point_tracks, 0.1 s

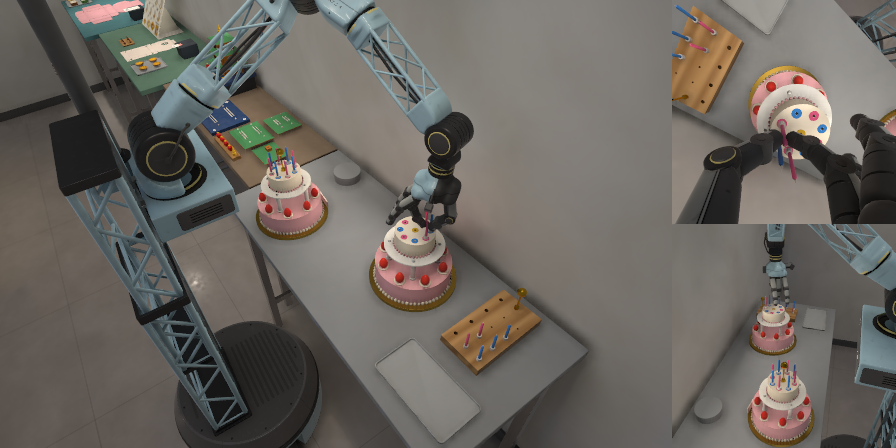R 245 -3 1146, -1 69 73, -91 -31 28, 2, tips 0 -13 175, 30 95 176, 0 12 177, -30 95 176. Camera 1075, -8 -72 -69
0: (435.2, 188.0, 1.059)
1: (431.1, 223.0, 1.143)
2: (423.1, 220.4, 1.149)
3: (0.000, -0.013, 0.175)
4: (0.030, 0.095, 0.176)
5: (0.000, 0.012, 0.177)
6: (-0.030, 0.095, 0.176)

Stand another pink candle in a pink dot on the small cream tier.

0: (435.2, 188.7, 1.060)
1: (430.8, 223.5, 1.144)
2: (423.5, 221.2, 1.150)
3: (0.000, -0.006, 0.172)
4: (0.030, 0.094, 0.176)
5: (0.000, 0.000, 0.172)
